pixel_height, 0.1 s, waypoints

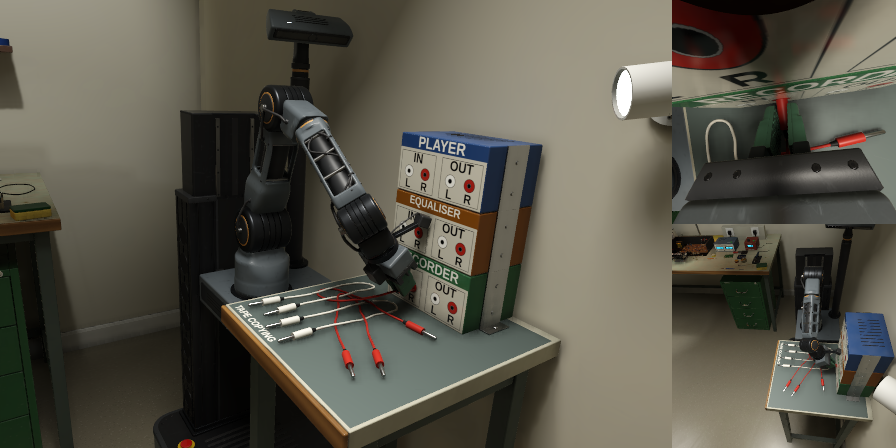R 156 377 889, 51 79 35, 57 -1 -82, 12. Base. Camera 431, 2 28 96, 100 -6 0

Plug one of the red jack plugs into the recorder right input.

R401283054500500500512 B500500500
